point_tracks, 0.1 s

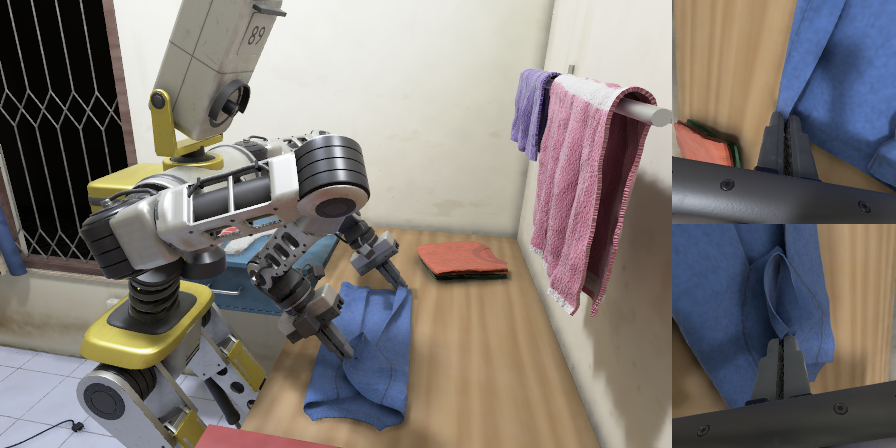R 16 231 826, 63 76 16, 76 -55 -36, 3. L 153 144 1110, 63 76 16, -75 55 36, 4. Base. Camera 563, 1 -93 -36
0: (301.2, 302.5, 0.806)
1: (339.0, 354.3, 0.830)
2: (348.7, 348.6, 0.822)
10: (367.4, 245.0, 1.091)
11: (394.2, 284.9, 1.114)
12: (402.0, 280.0, 1.106)
base: (0.000, 0.000, 0.000)

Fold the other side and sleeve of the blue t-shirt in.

0: (301.5, 302.4, 0.807)
1: (336.8, 355.5, 0.833)
2: (351.6, 346.9, 0.820)
10: (368.0, 244.7, 1.091)
11: (393.0, 285.7, 1.116)
12: (404.4, 278.5, 1.104)
